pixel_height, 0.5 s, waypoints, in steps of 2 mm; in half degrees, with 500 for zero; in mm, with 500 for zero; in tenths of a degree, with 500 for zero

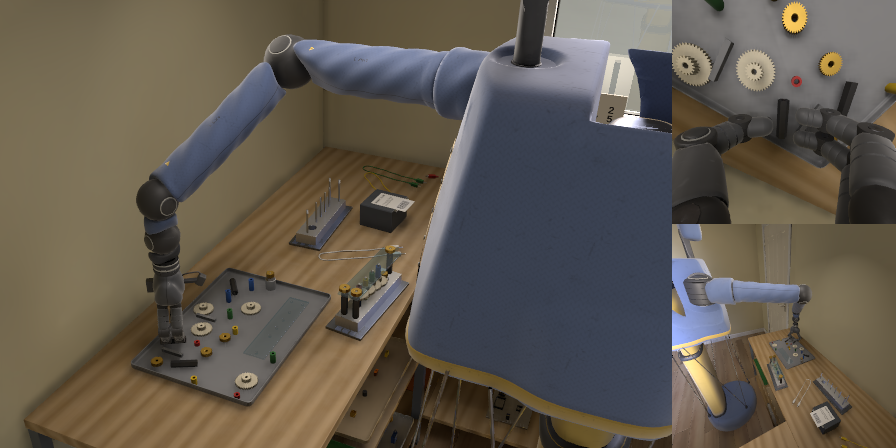R -378 1088 1359, 0 100 0, 13 0 -99, 25, tips 0 -24 159, 15 23 160, -15 23 160. Base. Camera 1127, 0 50 87, 100 -1 0

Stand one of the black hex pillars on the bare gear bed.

R175339006500500500501t500501500i500500500m500500500 B500500500
